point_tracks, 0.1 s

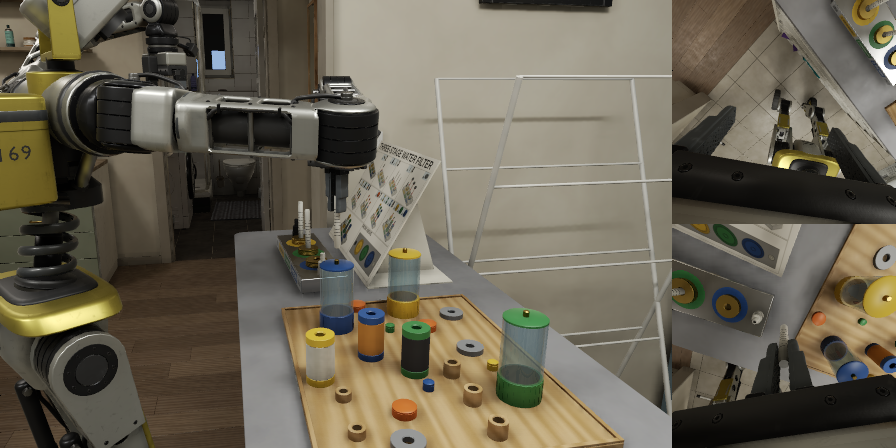R 2 -36 1027, 0 97 24, 74 16 -66, 11. L -379 -259 1210, 0 97 25, 71 18 -68, 110. Base. Camera 414, 0 -97 -25
0: (335.7, 141.3, 0.998)
1: (330.0, 203.2, 1.038)
2: (342.0, 205.5, 1.017)
10: (162.5, 52.5, 1.179)
11: (181.8, 109.1, 1.166)
12: (152.9, 107.4, 1.254)
base: (0.000, 0.000, 0.000)

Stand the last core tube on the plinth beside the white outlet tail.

0: (325.2, 139.3, 1.046)
1: (320.6, 198.8, 1.084)
2: (331.1, 200.4, 1.068)
10: (162.6, 52.5, 1.180)
11: (181.9, 109.1, 1.166)
12: (153.0, 107.4, 1.254)
